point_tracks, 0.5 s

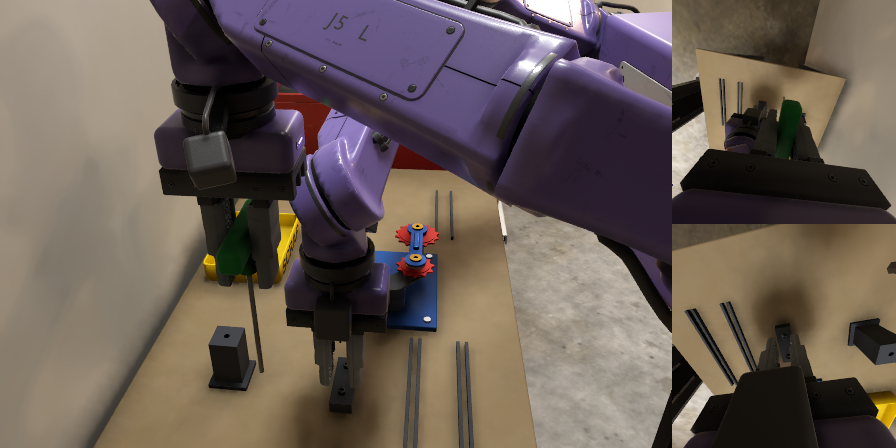R 6 151 638, 3 86 51, -99 -5 14, 20. L -70 33 484, 3 86 51, -99 -5 14, 21. Base. Camera 506, -3 -86 -51
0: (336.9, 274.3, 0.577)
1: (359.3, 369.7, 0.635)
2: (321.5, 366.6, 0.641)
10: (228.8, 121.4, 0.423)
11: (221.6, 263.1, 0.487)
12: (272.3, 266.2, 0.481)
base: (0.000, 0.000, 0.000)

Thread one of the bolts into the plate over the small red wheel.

0: (337.0, 292.8, 0.587)
1: (358.9, 385.0, 0.645)
2: (321.8, 381.8, 0.651)
10: (228.6, 121.1, 0.422)
11: (234.4, 263.7, 0.485)
12: (258.9, 265.2, 0.482)
